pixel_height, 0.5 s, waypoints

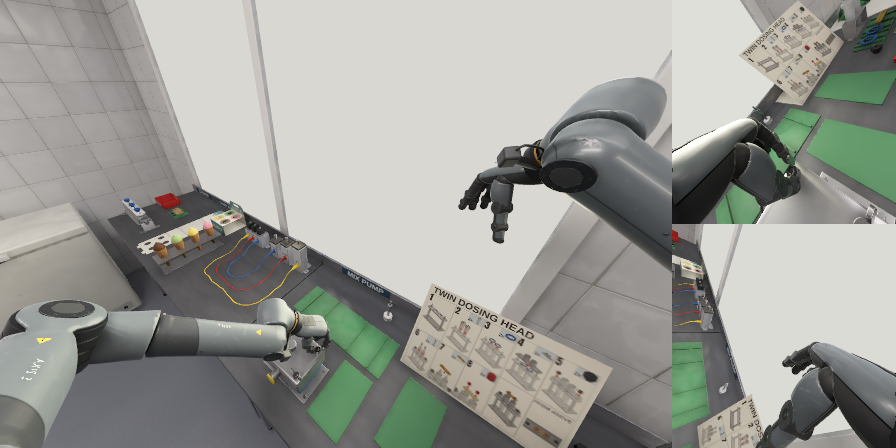R 292 237 381, 0 100 0, 4 0 100, 96, tips 17 -13 122, 29 106 123, 6 107 125, -18 107 121. L -59 699 374, 0 100 0, -91 0 -41, 10, tips 20 -28 124, 25 -65 126, 6 -44 75, -13 -40 67. Base. Camera 835, 0 55 84, 100 0 0

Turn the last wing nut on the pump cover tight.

R481217598 L316344137499526500490t495494498i499508498m500500500r500500499 B500500500
